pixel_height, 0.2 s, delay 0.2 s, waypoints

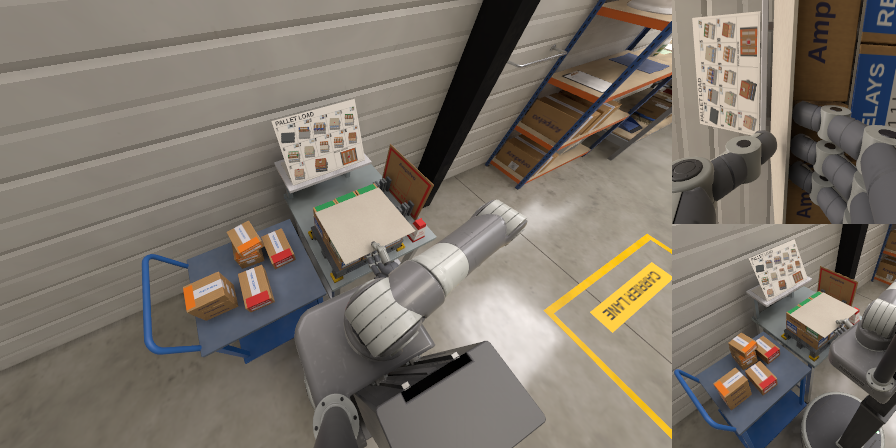R 165 847 453, -36 10 93, 4 99 -9, 11, tips 0 -19 176, 30 16 178, 0 15 177, -30 16 178. Base. Camera 1079, 0 82 57, 100 0 0

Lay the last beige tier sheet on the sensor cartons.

R375248232500498499502t500500500i500501500m500501500r500502500 B500500500
